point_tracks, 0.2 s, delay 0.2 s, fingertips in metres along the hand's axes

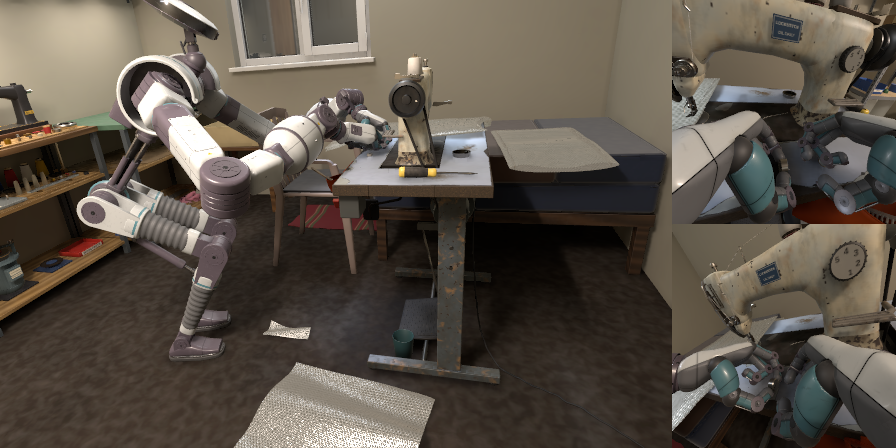R 105 -271 1537, 18 29 94, 98 -1 -18, 13, tips 24 34 133, 26 82 135, 8 54 93. L 136 -267 1571, -11 96 -26, -97 -4 25, 8, tips 24 -37 133, 26 -76 136, 9 -55 79. Base. Camera 1132, -8 -92 -39
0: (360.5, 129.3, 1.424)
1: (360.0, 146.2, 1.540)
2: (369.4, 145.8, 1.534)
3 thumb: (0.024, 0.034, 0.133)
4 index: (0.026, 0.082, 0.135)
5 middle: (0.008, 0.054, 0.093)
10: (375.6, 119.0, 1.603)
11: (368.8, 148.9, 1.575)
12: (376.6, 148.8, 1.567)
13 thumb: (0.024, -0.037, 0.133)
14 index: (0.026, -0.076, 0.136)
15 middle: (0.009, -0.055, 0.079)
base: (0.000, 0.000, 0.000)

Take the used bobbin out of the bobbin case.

0: (360.5, 129.3, 1.425)
1: (360.0, 146.2, 1.541)
2: (369.4, 145.8, 1.534)
10: (375.6, 119.1, 1.603)
11: (368.6, 149.0, 1.575)
12: (376.8, 149.0, 1.567)
13 thumb: (0.024, -0.036, 0.133)
14 index: (0.026, -0.077, 0.136)
